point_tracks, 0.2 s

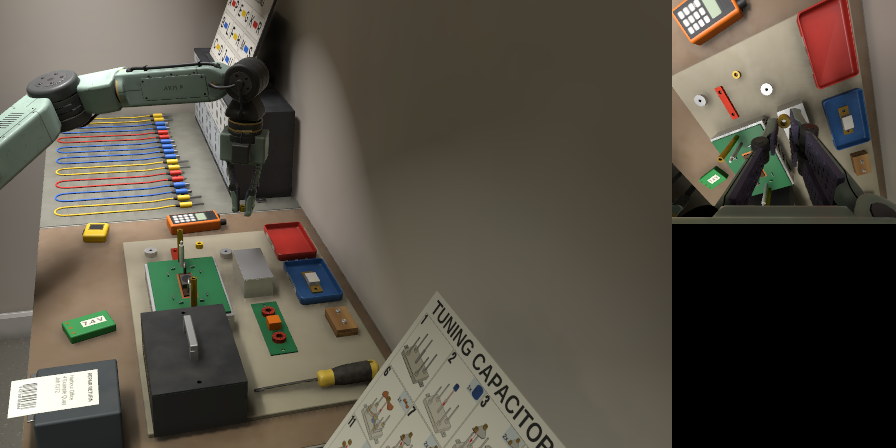R -181 -40 1379, -8 90 44, 99 10 -2, 14. Base. Camera 750, 7 -89 -45
0: (243.7, 144.1, 1.327)
1: (233.4, 201.3, 1.380)
2: (250.5, 203.1, 1.379)
base: (0.000, 0.000, 0.000)

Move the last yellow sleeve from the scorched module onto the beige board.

0: (252.9, 151.2, 1.370)
1: (244.0, 206.4, 1.424)
2: (258.4, 207.9, 1.424)
